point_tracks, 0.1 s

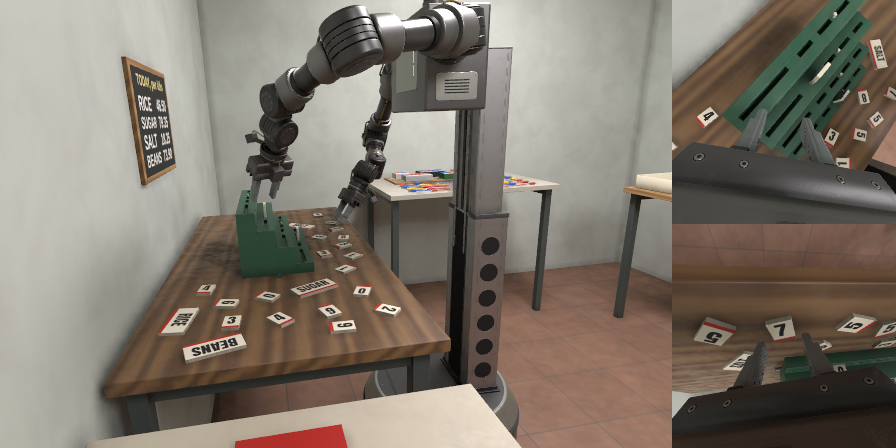R 12 -17 1552, -49 87 -4, 45 21 -87, 48. L -198 -79 1122, -28 73 62, 78 -20 59, 47. Base. Camera 419, -4 -97 -25
0: (353.5, 190.9, 1.557)
1: (334.1, 216.8, 1.582)
2: (342.3, 220.3, 1.523)
10: (271.0, 157.5, 1.048)
11: (273.3, 192.2, 1.141)
12: (251.7, 196.0, 1.102)
base: (0.000, 0.000, 0.000)

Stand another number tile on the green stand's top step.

0: (353.4, 191.5, 1.558)
1: (334.2, 217.5, 1.583)
2: (342.4, 221.1, 1.524)
10: (271.0, 157.3, 1.048)
11: (273.4, 192.1, 1.142)
12: (251.7, 195.8, 1.102)
